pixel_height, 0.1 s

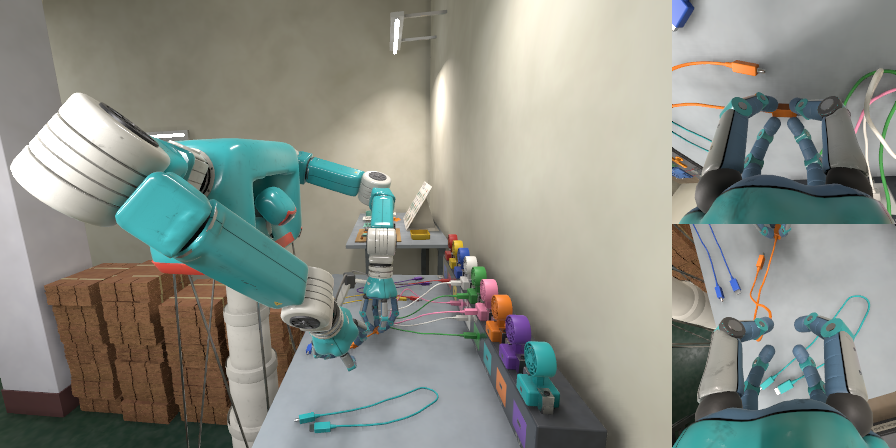R 2 349 583, 23 74 63, 33 55 -76, 34, tips 0 -24 123, 24 0 123, 0 24 123, -24 0 123. L 89 424 796, -7 98 -16, -16 15 98, 18, tips 0 17 122, 18 0 123, 0 -15 122, -15 0 122. Base. Camera 465, -1 19 98, 100 5 0

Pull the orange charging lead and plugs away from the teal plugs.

R344346117500500500501t500500500i501500500m500501500r499500500 L374321040498480504485t500488493i481500490m500517490r517500490 B500500500
